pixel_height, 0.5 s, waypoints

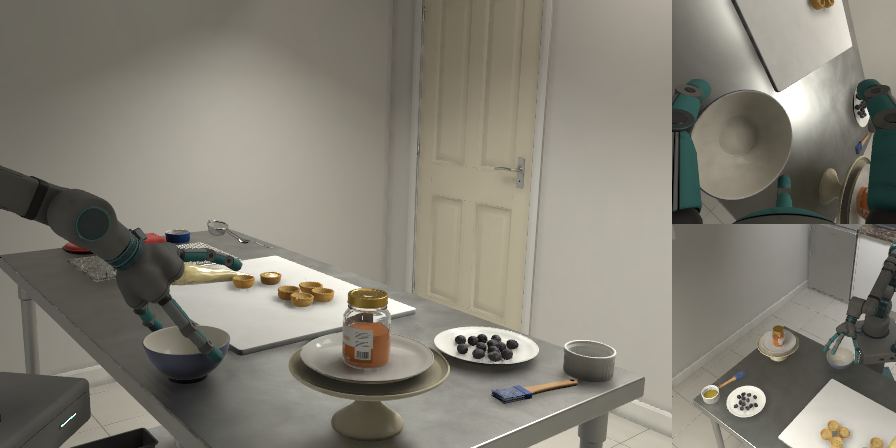R -233 398 1190, 52 69 51, 85 -36 -38, 184, tips 0 -107 178, 92 53 178, -92 54 178. Camera 507, 0 19 98, 100 -1 0

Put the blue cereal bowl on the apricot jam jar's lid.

R202317100500501500500i500500500m500500500
